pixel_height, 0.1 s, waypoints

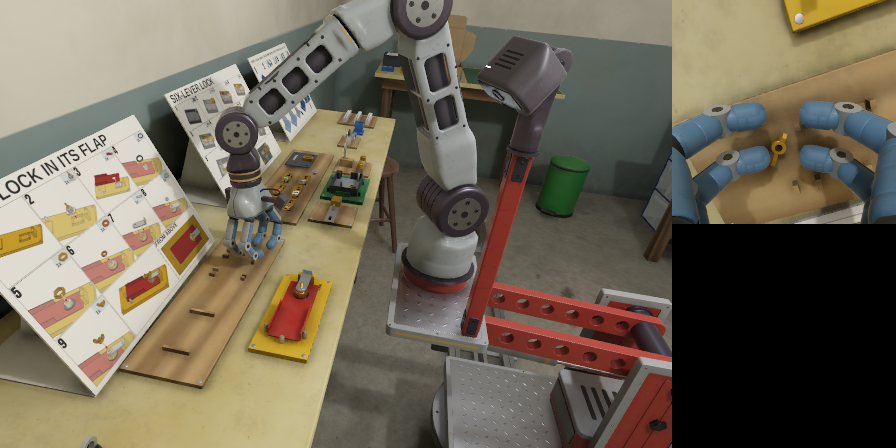R -119 512 766, 15 98 -8, -46 0 -89, 21, tips 18 -19 130, 18 18 130, -18 19 131, -18 -19 130. Base. Camera 539, 4 49 87, 100 -8 0

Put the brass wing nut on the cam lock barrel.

R259250028500499500501t500500500i500500500m500500500r500500500 B500499500
